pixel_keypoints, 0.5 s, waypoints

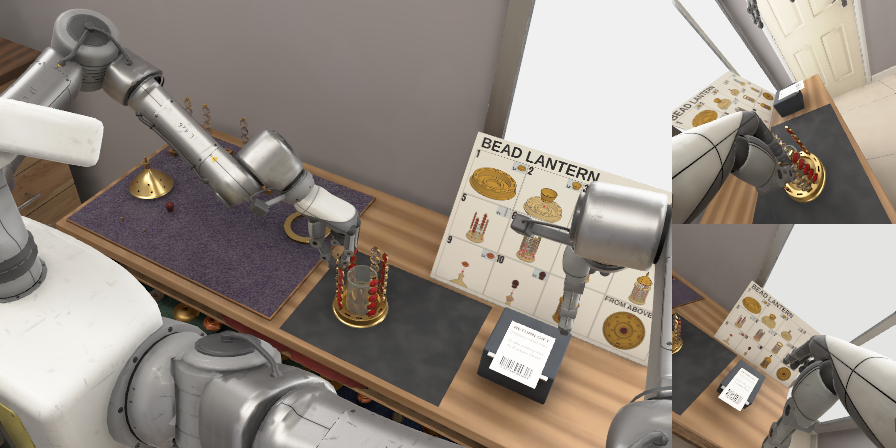R 308 87 837, -2 75 66, 50 -57 65, 104, tips 9 -10 133, 25 112 135, 6 113 135, -11 113 131. L 3 68 1156, 7 79 60, -98 -7 21, 0, tips 17 -41 134, 18 -58 136, 7 -48 67, -11 -47 60. Base. Camera 939, 2 -75 -67

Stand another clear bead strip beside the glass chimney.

R761495500t500500500i500500500m500500500r500500500 L496479505495559505508560504t505489497i502511496m500500500r500501500 B500500500
